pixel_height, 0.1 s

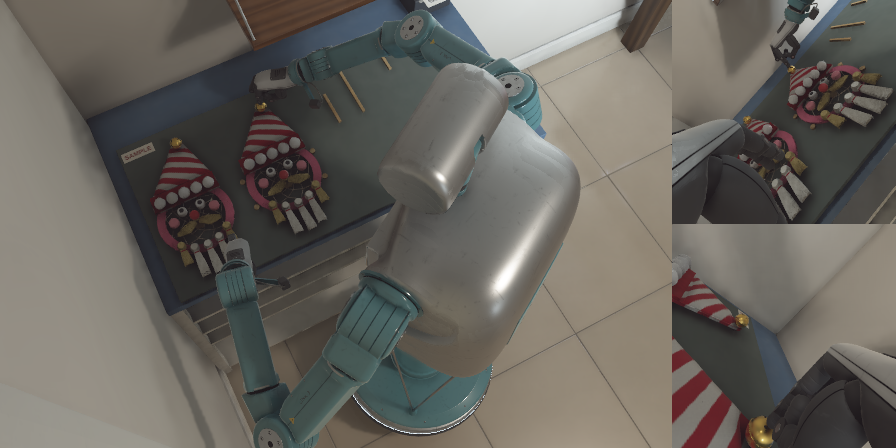R -225 1493 984, -35 94 2, -94 -35 5, 0, tips 21 44 80, 17 49 125, 6 43 74. L -224 1391 489, 0 100 0, 29 0 -96, 96, tips 15 12 123, 21 -106 124, 4 -106 125. Base. Camera 1553, -2 92 39, 100 2 0

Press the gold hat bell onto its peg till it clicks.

R261100057500500497500t500500500i500499500m500500500 L245267162500500500500
